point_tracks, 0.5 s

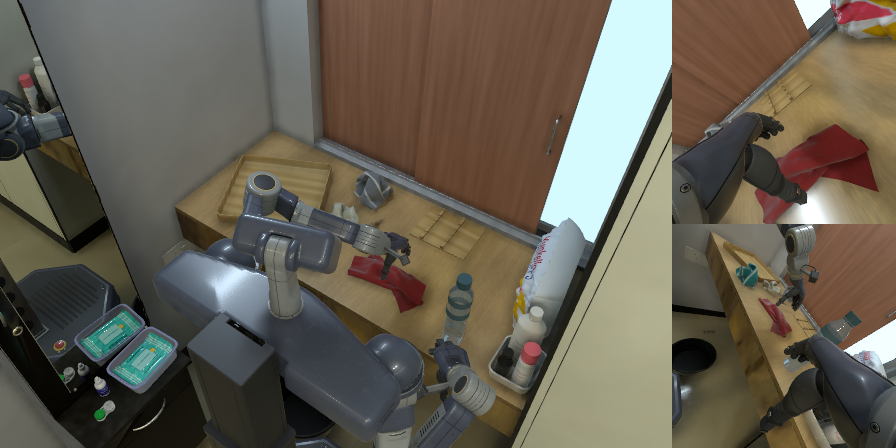R 250 363 1460, -2 53 85, -12 -84 53, 96, tips 15 -12 123, 21 105 125, 4 106 125, -13 107 122, -28 104 102. L 174 116 1759, 4 67 74, -63 60 -49, 96, tips 15 9 124, 21 -103 125, 4 -104 125, -13 -105 122, -28 -103 103. Base. Camera 2235, -1 -70 -72
0: (446.1, 355.0, 1.358)
1: (442.6, 395.6, 1.429)
2: (432.7, 349.3, 1.490)
3: (0.015, -0.012, 0.123)
4: (0.021, 0.105, 0.125)
5: (0.004, 0.106, 0.125)
6: (-0.013, 0.107, 0.122)
7: (-0.028, 0.104, 0.102)
10: (395.5, 236.1, 1.670)
11: (382.6, 275.2, 1.730)
12: (405.6, 250.4, 1.788)
13: (0.015, 0.009, 0.124)
14: (0.021, -0.103, 0.125)
15: (0.004, -0.104, 0.125)
16: (-0.013, -0.105, 0.122)
17: (-0.028, -0.103, 0.103)
base: (0.000, 0.000, 0.000)

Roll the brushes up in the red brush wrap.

0: (446.1, 355.2, 1.358)
1: (442.6, 395.8, 1.429)
2: (432.8, 349.4, 1.490)
4: (0.021, 0.106, 0.124)
6: (-0.013, 0.106, 0.122)
7: (-0.028, 0.105, 0.102)
10: (395.4, 242.8, 1.713)
11: (381.9, 281.5, 1.769)
12: (404.4, 258.1, 1.830)
13: (0.015, 0.010, 0.123)
14: (0.021, -0.105, 0.125)
15: (0.004, -0.105, 0.125)
17: (-0.028, -0.104, 0.103)
